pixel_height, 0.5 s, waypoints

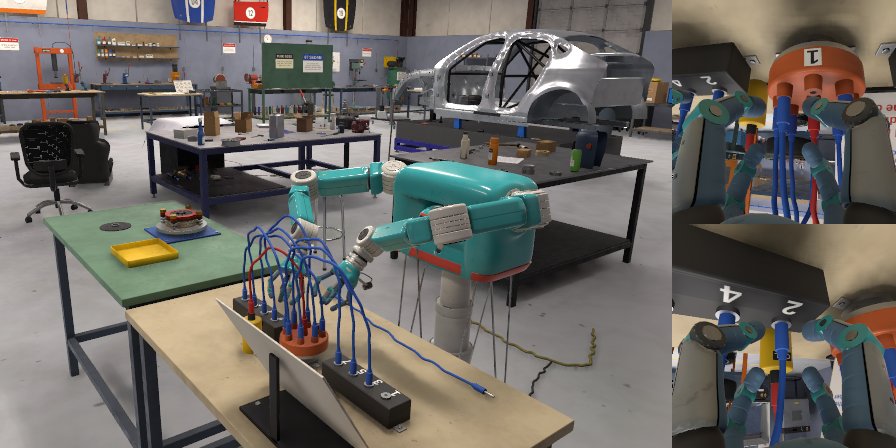R -144 690 1591, -26 82 -50, 30 -43 -85, 48, tips 0 -29 123, 28 0 123, 0 32 123, -34 0 123. L -17 657 1502, -61 76 -25, 78 50 -38, 50, tips 0 29 123, 29 0 123, 0 -34 123, -32 0 123. Base. Camera 803, 1 28 96, 100 -2 0

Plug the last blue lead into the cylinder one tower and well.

R305283126531476501499t500499500i502500500m500498500r503500500 L371306146488536463497t500501500i500500500m500503500r501500500
